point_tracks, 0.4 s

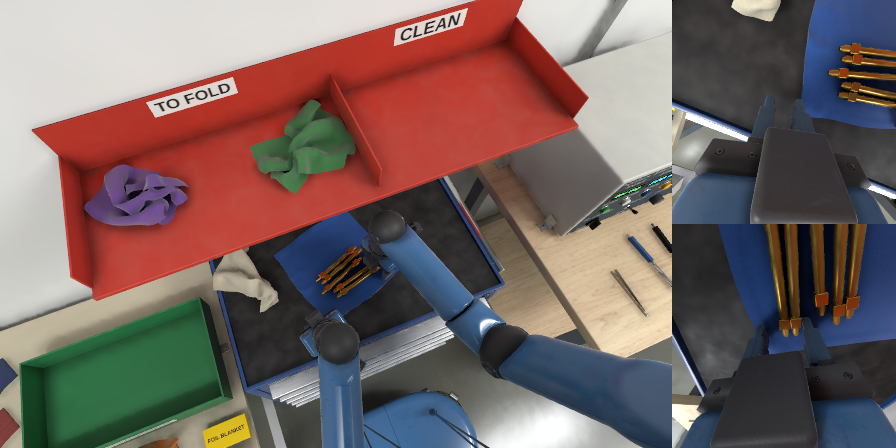R 110 108 1028, 2 45 89, -65 -68 36, 48. L -46 238 938, -22 11 97, 80 -55 25, 26. Base. Camera 991, -2 -44 -90
0: (381.9, 246.9, 0.920)
1: (387.3, 275.0, 1.016)
2: (369.1, 256.1, 1.040)
10: (325.4, 333.0, 0.821)
11: (322.9, 319.1, 0.943)
12: (307.1, 331.1, 0.932)
base: (0.000, 0.000, 0.000)

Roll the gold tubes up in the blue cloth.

0: (379.7, 246.9, 0.920)
1: (385.2, 275.2, 1.015)
2: (367.4, 255.9, 1.040)
10: (325.4, 333.0, 0.821)
11: (322.9, 319.0, 0.943)
12: (307.1, 331.1, 0.932)
